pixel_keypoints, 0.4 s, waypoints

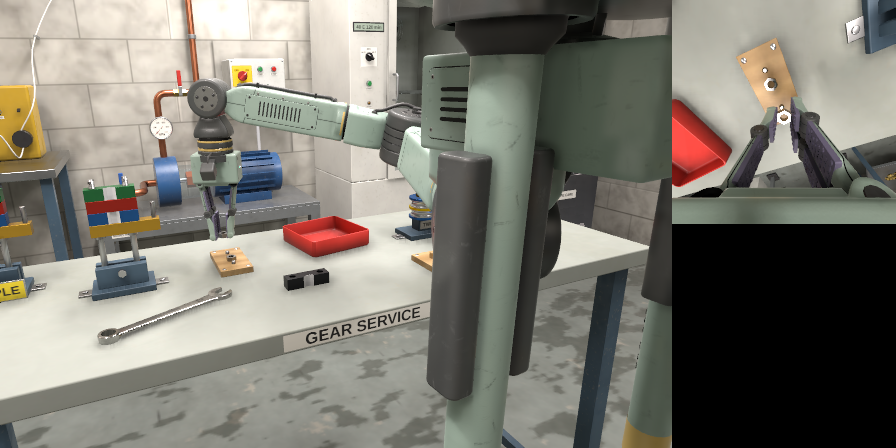R -220 9 930, 1 95 30, -100 2 -2, 16. Base. Camera 336, -2 -96 -29

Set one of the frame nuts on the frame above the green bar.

R365370454373464469363466454 B500500500
